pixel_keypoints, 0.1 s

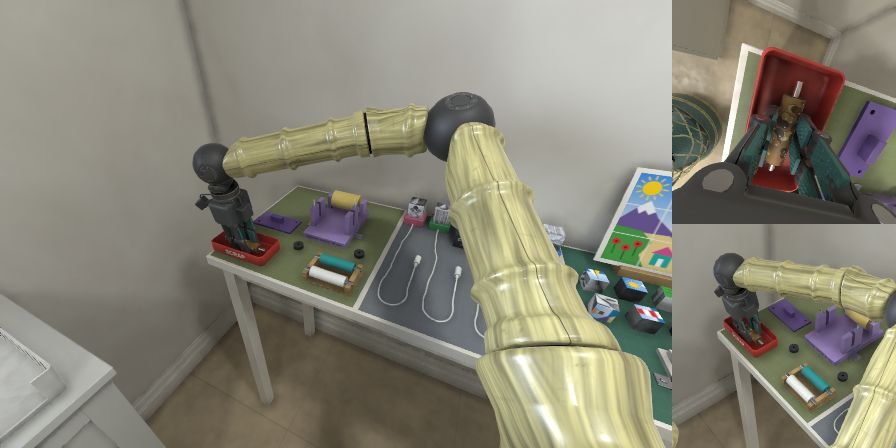R -241 45 769, 6 75 66, 42 -62 66, 25. Base. Head -25 34. Camera 497, 0 -83 -56

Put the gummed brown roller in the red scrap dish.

R395471500402535496414514505 B500500500 E500500
